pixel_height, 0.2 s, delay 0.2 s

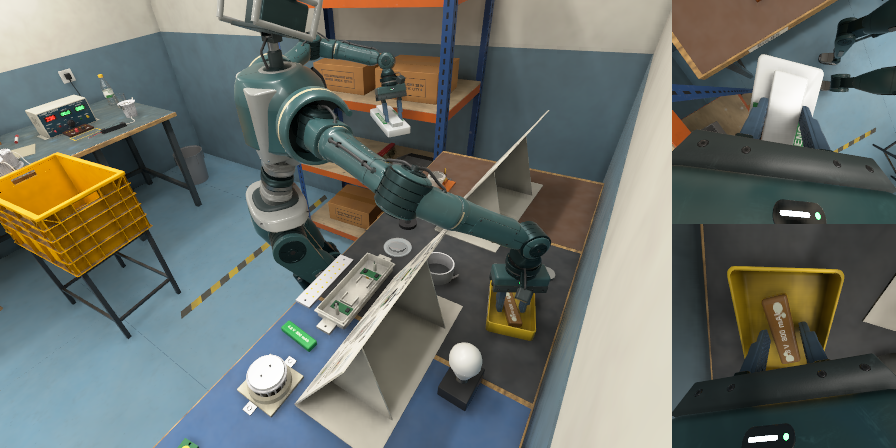R 345 733 582, 0 100 1, -99 0 12, 41. L 168 576 1404, 7 94 -34, -98 0 -21, 43. Base. Camera 754, -6 61 79, 99 10 0

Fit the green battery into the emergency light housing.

R515286089500492500500 L393117179500500500490 B500500500
